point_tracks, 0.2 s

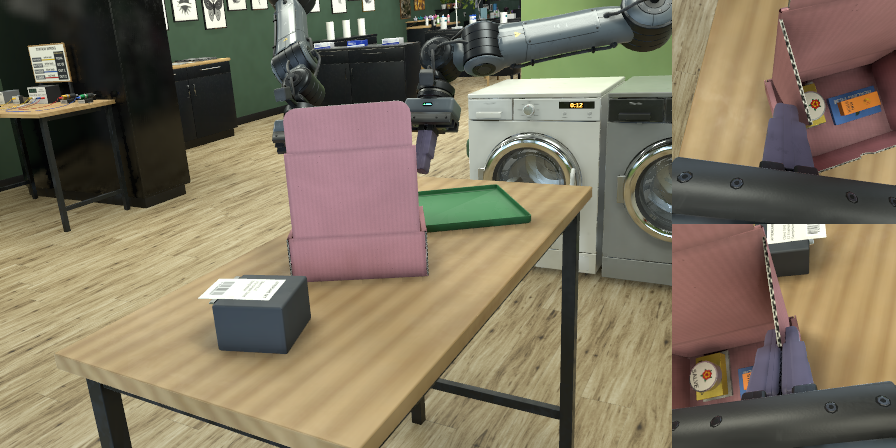R -72 -84 1219, -3 88 -47, -99 5 16, 6. L 155 -106 1192, -20 96 -19, -86 -8 50, 0. Base. Camera 460, -9 -95 -30
0: (299.7, 125.0, 1.276)
1: (302.7, 177.4, 1.217)
2: (288.9, 178.2, 1.222)
10: (432.5, 102.8, 1.215)
11: (416.0, 164.2, 1.197)
12: (426.3, 164.6, 1.187)
base: (0.000, 0.000, 0.000)

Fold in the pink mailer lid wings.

0: (303.7, 138.7, 1.313)
1: (303.4, 183.9, 1.238)
2: (293.0, 184.6, 1.241)
10: (432.7, 109.9, 1.237)
11: (416.4, 170.3, 1.219)
12: (426.5, 170.7, 1.209)
